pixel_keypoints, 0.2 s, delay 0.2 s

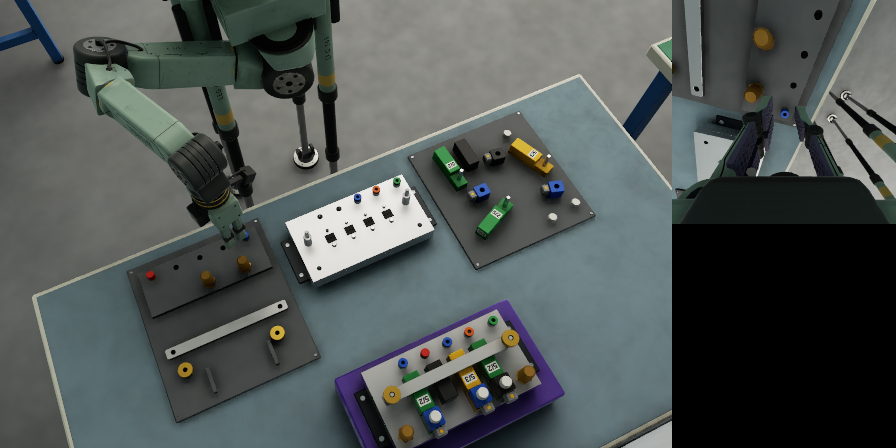R -205 12 1181, 4 44 90, -66 -66 35, 28. Base. Camera 1149, -2 -44 -90

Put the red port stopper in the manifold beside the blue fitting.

R313501491339556492325530492 B500500500
